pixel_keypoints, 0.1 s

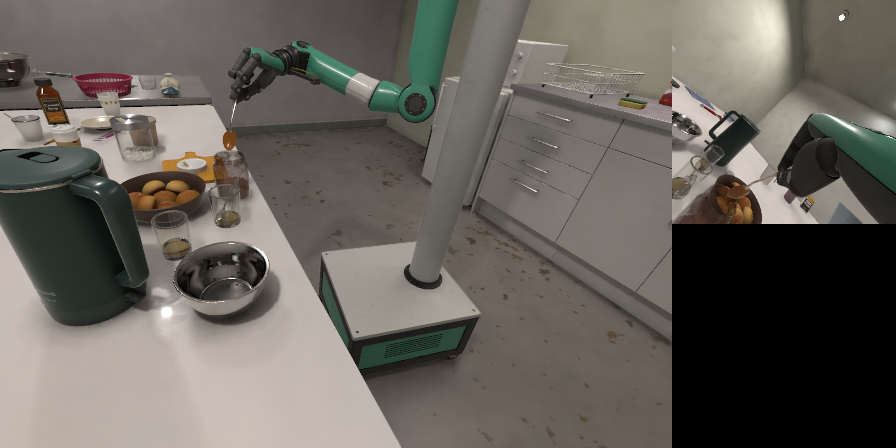R -248 -323 807, -57 82 -9, -22 -26 -94, 0, tips 21 52 152, 25 68 154, 9 56 79. Camera 1185, 8 -83 -55

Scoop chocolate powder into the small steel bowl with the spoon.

R428266504404328515398318506t505525489i504475488m500500500
